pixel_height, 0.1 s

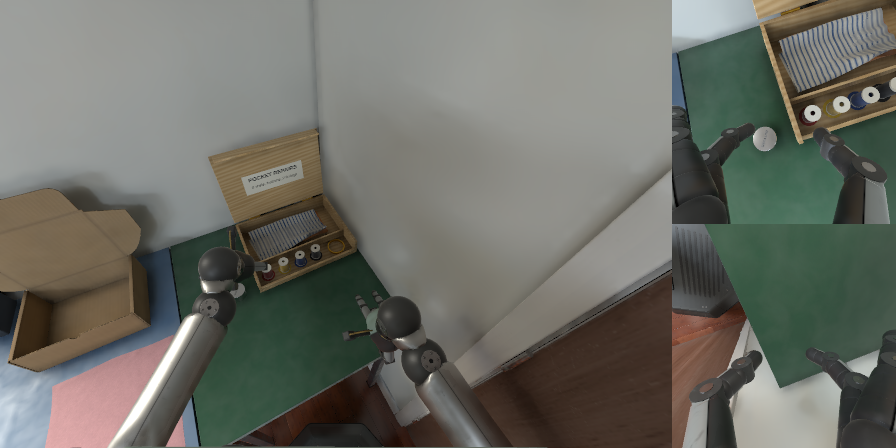R 107 722 251, -3 98 20, -25 -20 95, 50, tips 0 -35 145, 23 103 129, 0 33 146, -23 102 129. L -253 663 416, -13 84 52, 99 9 10, 68, tips 0 44 145, 23 -102 129, 0 -42 147, -23 -103 129. Base. Head 0 49. Camera 791, 0 76 65, 100 0 0

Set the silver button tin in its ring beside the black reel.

R377335069500500500499t500500500i500500501m500500500r500500500 L235273115500511503501t500500500i500500500m500500500r500500500 B500500500 E499500
